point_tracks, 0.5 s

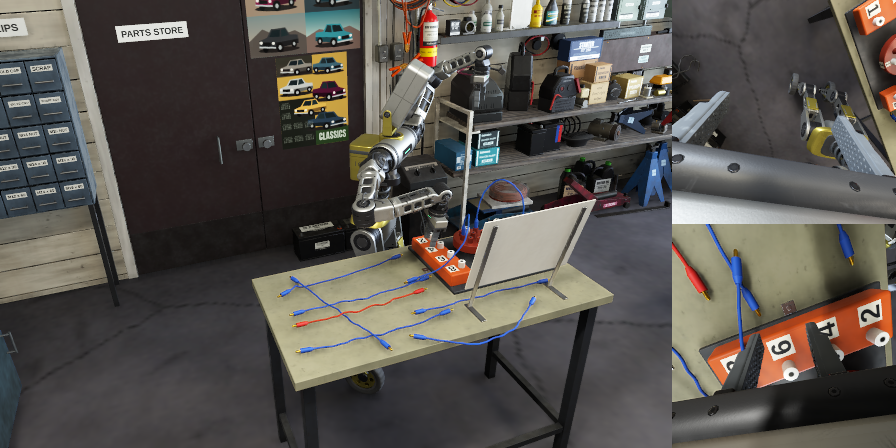R 355 59 2058, -10 82 57, -24 -57 78, 46. L 640 -549 2429, 4 89 45, -42 42 -80, 110. Base. Camera 1151, -4 -89 -45
0: (435.6, 212.3, 1.990)
1: (432.3, 243.8, 2.032)
2: (425.8, 233.4, 2.084)
10: (480.8, 72.7, 2.375)
11: (475.4, 103.6, 2.377)
12: (481.5, 96.6, 2.481)
base: (0.000, 0.000, 0.000)

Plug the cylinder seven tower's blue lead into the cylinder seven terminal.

0: (432.7, 233.5, 2.000)
1: (420.2, 264.1, 2.025)
2: (416.5, 254.1, 2.082)
10: (480.8, 72.7, 2.374)
11: (475.4, 103.6, 2.376)
12: (481.5, 96.6, 2.480)
